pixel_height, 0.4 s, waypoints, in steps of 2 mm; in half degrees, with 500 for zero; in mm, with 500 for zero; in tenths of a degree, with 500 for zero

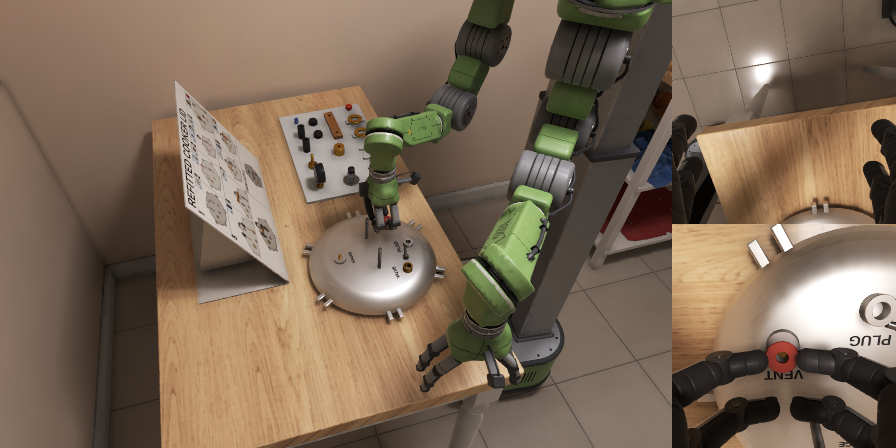R 80 895 872, 0 100 0, 26 0 -97, 18, tips 18 -18 131, 18 16 131, -18 11 128, -18 -11 129. L 195 792 419, 0 100 1, -100 0 -7, 126, tips 18 74 147, 18 -74 147, -18 -74 147, -18 74 147. Base. Camera 1730, -2 72 70, 100 3 0

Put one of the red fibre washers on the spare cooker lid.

R379225410500500500485t500504499i500495497m500500501r500500500 L466371469500502500500 B500500500
